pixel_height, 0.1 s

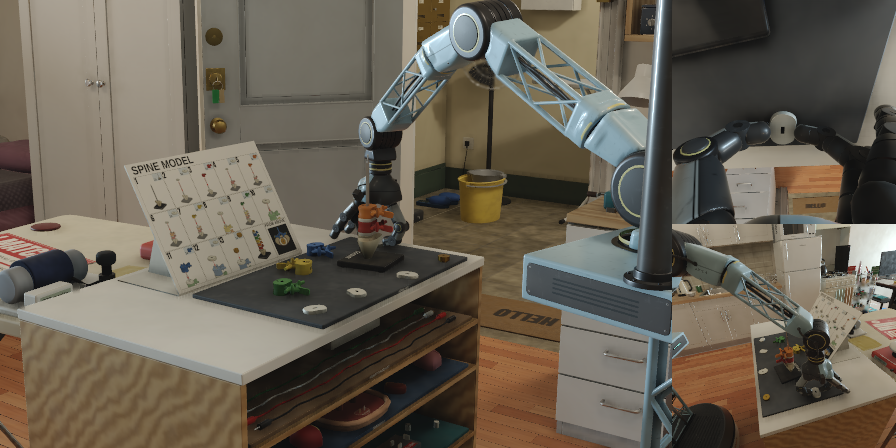R 104 621 2348, -1 100 2, -77 -2 64, 27, tips 0 -28 158, 30 116 163, 0 22 159, -30 119 162. Base. Camera 638, 0 24 97, 100 0 0

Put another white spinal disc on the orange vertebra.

R377241018500500500485t500502499i500495504m500496499r500498501 B500500500
